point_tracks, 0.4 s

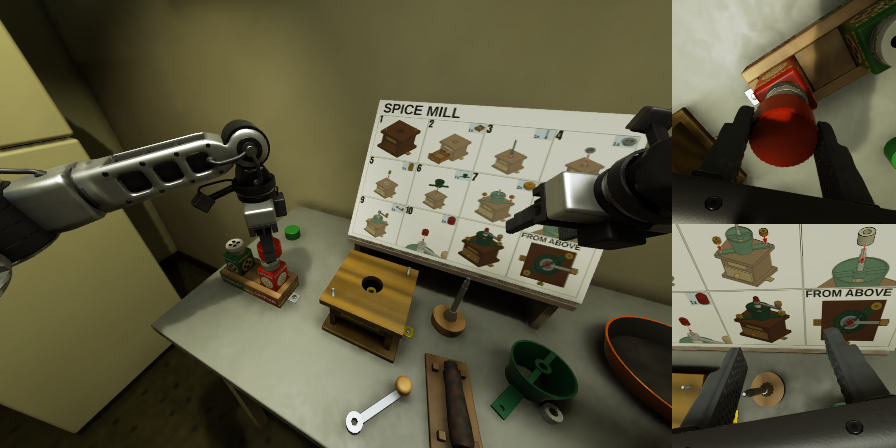R 305 7 334, 14 29 95, 97 14 -18, 61. L -138 48 462, 0 82 58, -32 -55 77, 47. Base. Camera 1266, 0 -81 -58
0: (628.7, 195.3, 0.220)
1: (509.3, 224.0, 0.342)
2: (571.3, 231.9, 0.327)
10: (256.4, 194.4, 0.393)
11: (266.9, 236.5, 0.488)
12: (269.8, 256.8, 0.436)
base: (0.000, 0.000, 0.000)

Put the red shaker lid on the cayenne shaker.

10: (255.9, 202.3, 0.401)
11: (266.3, 243.0, 0.494)
12: (269.3, 261.7, 0.447)
